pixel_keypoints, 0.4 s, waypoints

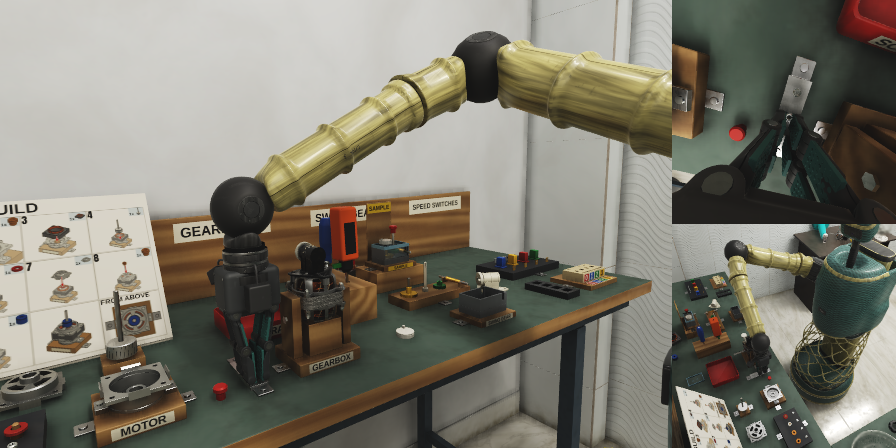R -122 206 624, 3 99 13, 84 -10 53, 8. Base. Camera 315, -3 -99 -14

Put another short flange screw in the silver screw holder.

R411593505410715504423710498 B500500500
